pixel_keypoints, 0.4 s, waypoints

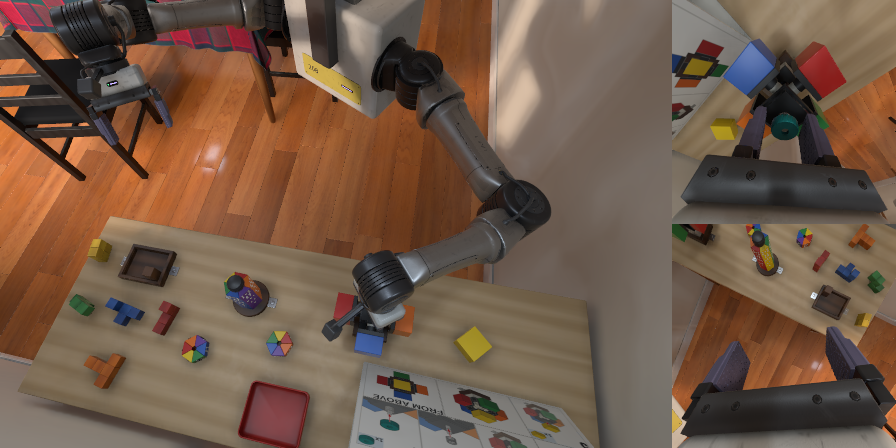R -375 -184 681, 21 81 55, -92 36 -17, 94. L 78 162 692, 4 43 90, -43 -81 41, 42. Base. Camera 864, -5 -43 -90

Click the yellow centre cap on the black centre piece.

R269257500 L551590452535597459553640458 B500500500
